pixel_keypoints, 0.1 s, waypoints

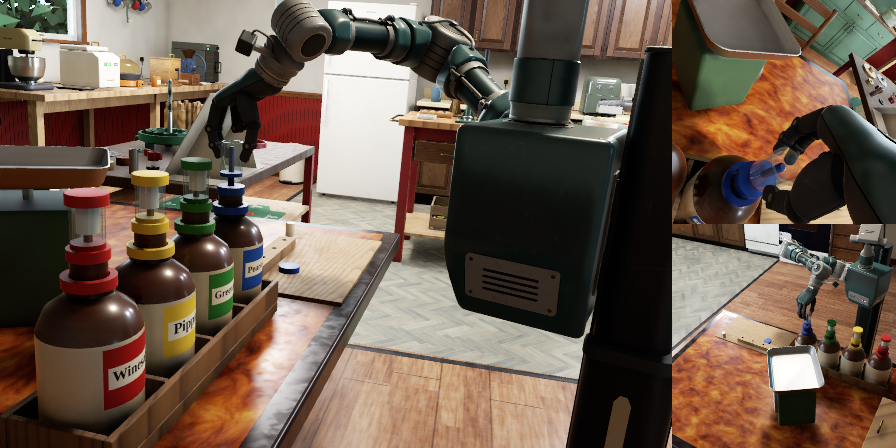R -164 -116 994, -9 96 26, -85 -21 48, 30, tips 16 24 124, 24 70 125, 6 68 125, -10 42 58, -21 41 53. Base. Camera 1202, 7 -96 -25

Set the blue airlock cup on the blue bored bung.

R401291504406406507389401500t501505499i499496499m500499500r500501499l501500499 B500501500
